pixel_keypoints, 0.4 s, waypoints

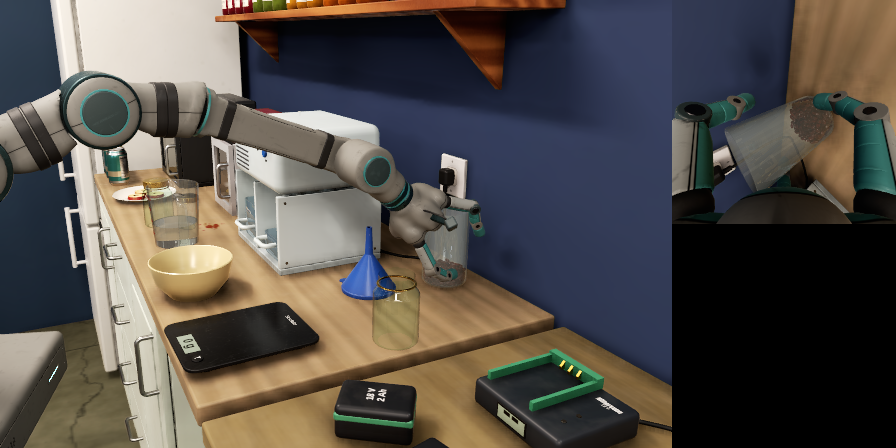R 231 45 1209, 64 51 58, -75 59 32, 120, tips 0 -55 179, 48 28 179, -85 49 179. Camera 488, -1 -95 -30

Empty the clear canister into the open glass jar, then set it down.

R582486500640507503592557497t500516501i492495502m509495501
